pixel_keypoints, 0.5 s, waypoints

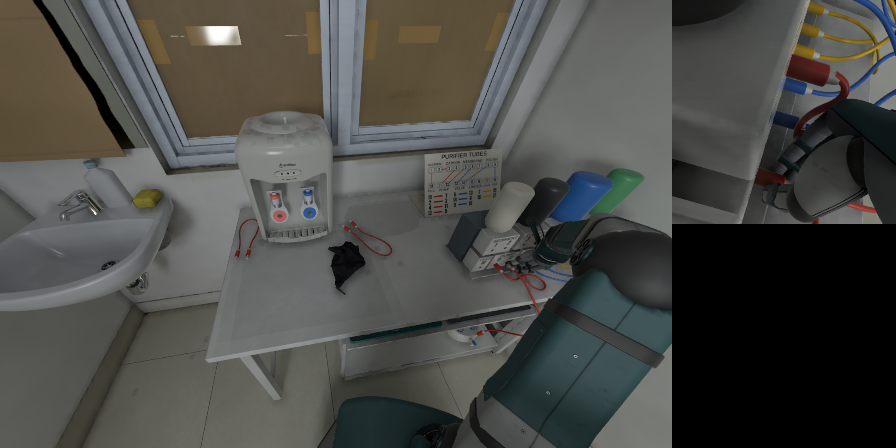R 593 141 752, -36 42 84, 93 28 26, 7, tips 14 35 124, 18 58 126, 3 56 126. Base. Camera 1397, 0 -75 -66

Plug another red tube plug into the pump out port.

R715545501672560503675561499t504525490i502478491m501490495 B500500500
